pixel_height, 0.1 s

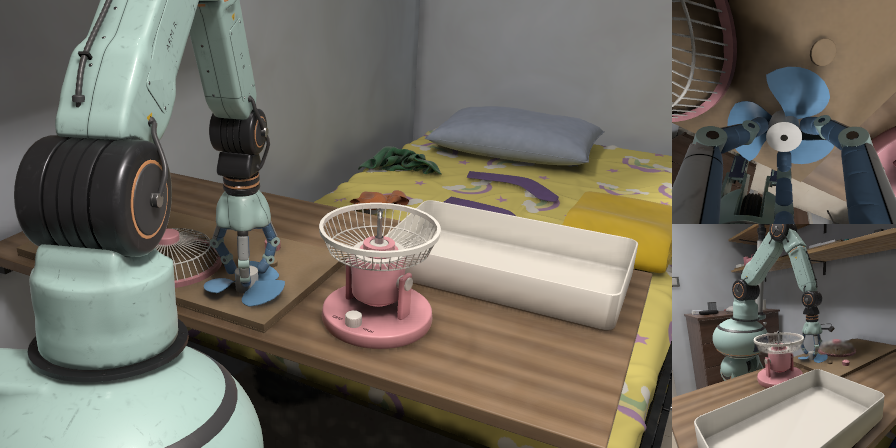R -153 575 1091, 0 100 1, 90 0 -43, 41, tips 0 -29 147, 25 14 147, -24 14 147. Base. Camera 628, 0 41 91, 100 0 0

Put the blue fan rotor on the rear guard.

R245269053500500500491t500505500i496498500m505497500 B500500500
